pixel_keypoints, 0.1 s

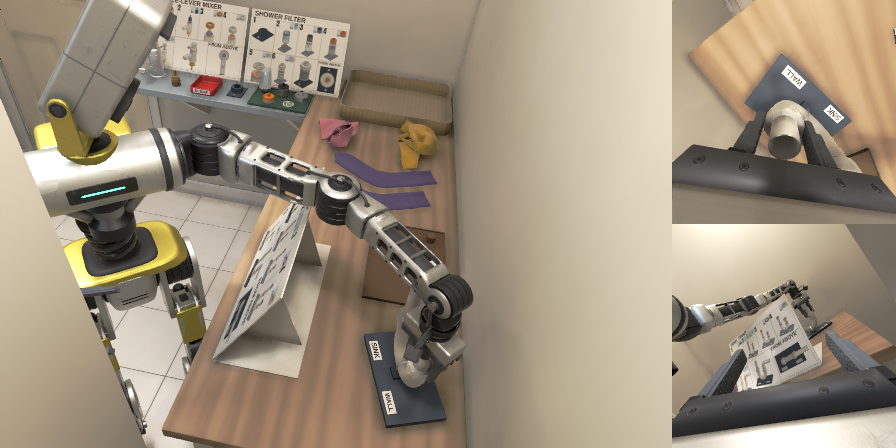R -446 189 909, 99 -14 -9, 10 92 -39, 110. L 168 276 910, -10 74 66, -60 -58 56, 51. Base. Camera 923, 10 -74 -67

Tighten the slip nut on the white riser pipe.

R218652500 L597655499573690497592726501 B500500500
